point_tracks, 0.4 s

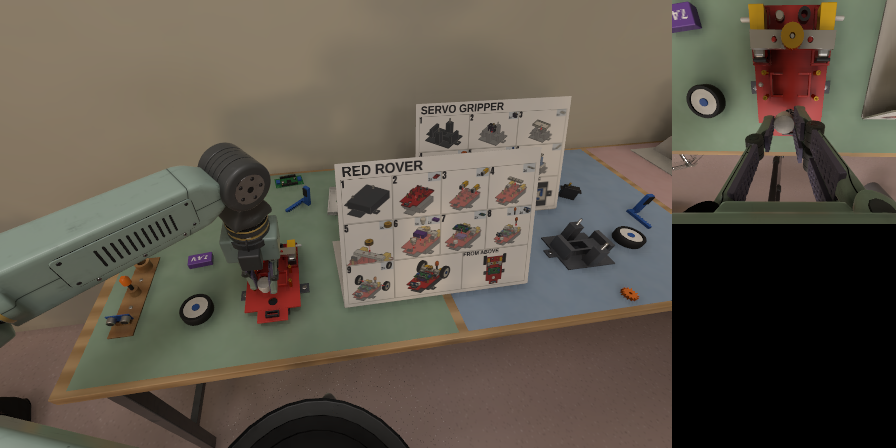R -138 106 558, -3 68 73, 99 -8 11, 24. Base. Head -8 45. Camera 573, 0 -71 -71
0: (251.0, 238.3, 0.470)
1: (250.3, 279.9, 0.556)
2: (273.8, 277.6, 0.561)
base: (0.000, 0.000, 0.000)
head: (-0.139, 0.784)

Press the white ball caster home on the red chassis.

0: (257.4, 242.7, 0.484)
1: (260.1, 286.2, 0.565)
2: (277.3, 284.2, 0.568)
